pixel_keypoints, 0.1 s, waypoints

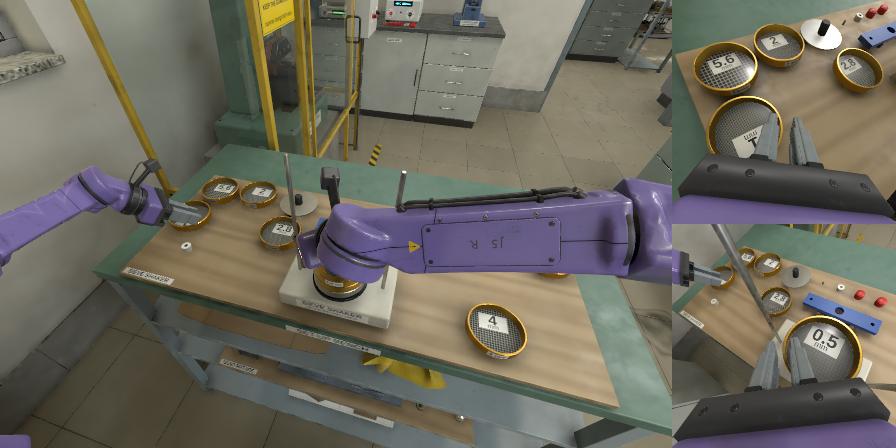R -36 33 535, -29 6 96, 91 -29 29, 20. L -364 -21 774, 58 23 78, 58 56 -59, 20. Base. Camera 1434, 0 -72 -69

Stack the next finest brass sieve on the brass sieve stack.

R533533431494537445515527447 L306466498 B500500500
